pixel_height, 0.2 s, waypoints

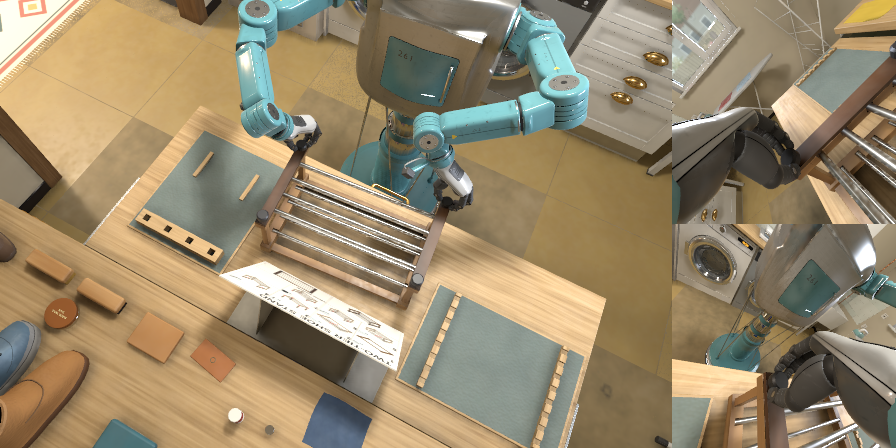R -36 1066 734, 0 100 1, 85 -1 53, 22, tips 15 29 124, 24 66 125, 6 66 125. L 333 1063 575, 1 100 0, -88 1 47, 22, tips 15 -28 124, 24 -65 125, 6 -66 124. Base. Camera 1271, 5 90 43, 100 -5 0

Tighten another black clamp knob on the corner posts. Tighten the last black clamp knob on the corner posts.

R300143207500518500485t502520494i499490497m500490496 L446200207500518500485t502479493i498511496m499510496 B500499500
